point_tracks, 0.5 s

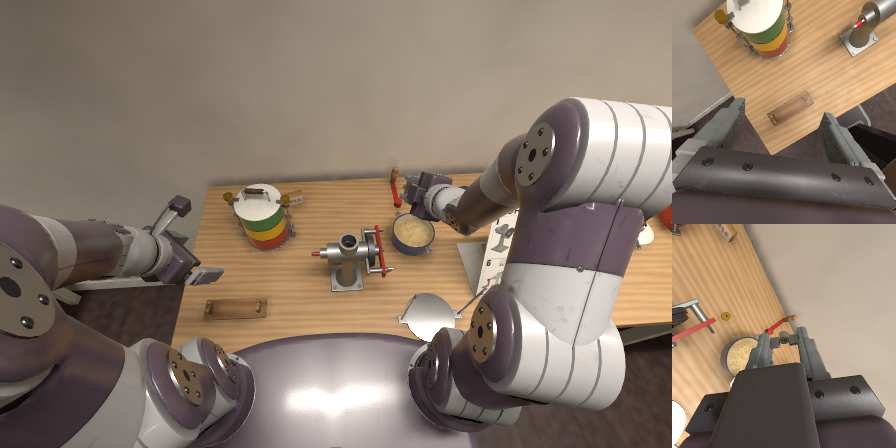R 178 -86 713, -23 -30 93, 22 -94 -25, 35. L -276 67 586, 10 16 98, 76 62 -18, 94. Base. Head -3 56. Camera 864, 0 -56 -83
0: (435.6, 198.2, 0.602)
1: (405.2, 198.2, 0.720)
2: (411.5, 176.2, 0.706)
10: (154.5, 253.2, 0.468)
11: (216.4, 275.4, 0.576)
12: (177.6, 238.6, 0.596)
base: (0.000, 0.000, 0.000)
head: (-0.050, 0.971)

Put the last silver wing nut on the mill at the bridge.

0: (424.9, 188.5, 0.634)
1: (388.0, 176.3, 0.728)
2: (387.4, 168.8, 0.716)
10: (154.6, 253.3, 0.468)
11: (216.5, 275.4, 0.576)
12: (177.7, 238.6, 0.596)
